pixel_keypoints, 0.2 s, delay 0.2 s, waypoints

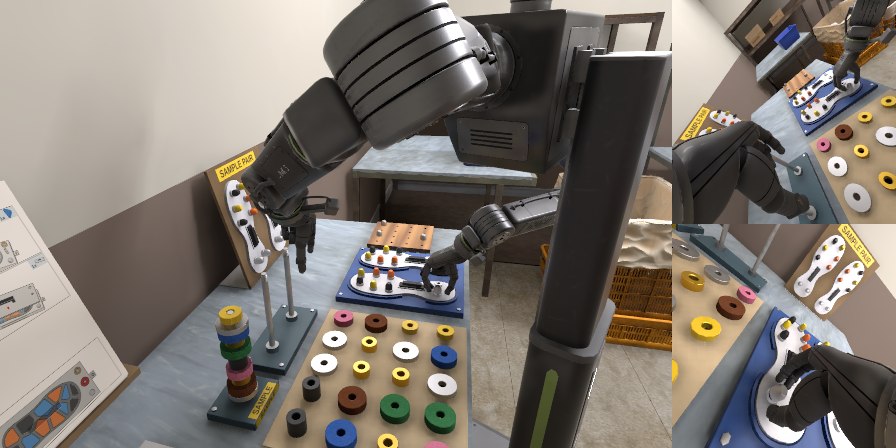R 242 152 955, 3 92 40, -86 -18 47, 27, tips 12 20 104, 20 60 105, 5 59 105, -8 34 53, -18 33 47. L -52 57 711, 4 92 40, -14 40 -90, 38, tips 13 -5 104, 12 -73 105, 5 -36 63, -9 -33 55, -18 -33 50. Base. Camera 572, -3 -92 -40

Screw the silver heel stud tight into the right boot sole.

R605526500610590522591599479t501500500i499500500m500501500r500500503l501499502 L465450500465560497473535504t500501500i500499500m500500500r500500500l501500499 B500500500
